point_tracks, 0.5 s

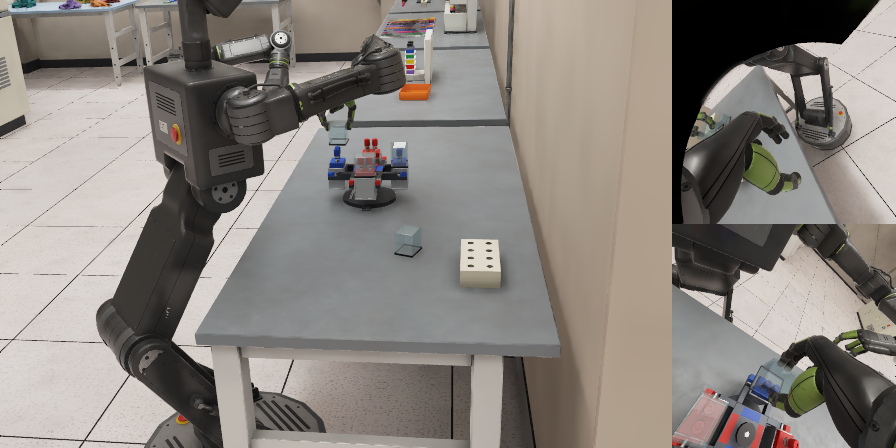R 5 -266 2049, 4 93 38, -98 -2 17, 39, tips 15 18 124, 24 72 125, 7 72 125, -10 43 56, -22 42 51. L -189 -327 2288, 5 92 38, 16 -38 91, 55, tips 15 -12 124, 24 -81 125, 6 -82 126, -10 -40 66, -22 -39 59. Base. Camera 1606, -5 -92 -38
0: (334.8, 79.7, 2.004)
1: (347.6, 124.2, 2.044)
2: (326.0, 124.1, 2.054)
3: (0.015, 0.018, 0.124)
4: (0.024, 0.072, 0.125)
5: (0.007, 0.072, 0.125)
6: (-0.010, 0.043, 0.056)
7: (-0.022, 0.042, 0.051)
10: (268.7, 74.4, 2.242)
11: (275.0, 111.2, 2.322)
12: (269.0, 117.5, 2.254)
13: (0.015, -0.012, 0.124)
14: (0.024, -0.081, 0.125)
15: (0.006, -0.082, 0.126)
16: (-0.010, -0.040, 0.066)
17: (-0.022, -0.039, 0.059)
base: (0.000, 0.000, 0.000)

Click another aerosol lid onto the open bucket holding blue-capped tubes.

0: (332.2, 81.3, 2.029)
1: (342.4, 125.0, 2.072)
2: (326.4, 125.1, 2.078)
3: (0.021, 0.067, 0.103)
4: (0.021, 0.047, 0.117)
5: (0.005, 0.047, 0.114)
6: (-0.011, 0.043, 0.056)
7: (-0.021, 0.041, 0.052)
10: (268.7, 74.2, 2.241)
11: (275.1, 111.0, 2.321)
12: (269.1, 117.3, 2.253)
13: (0.014, -0.011, 0.124)
14: (0.024, -0.082, 0.125)
17: (-0.022, -0.040, 0.059)
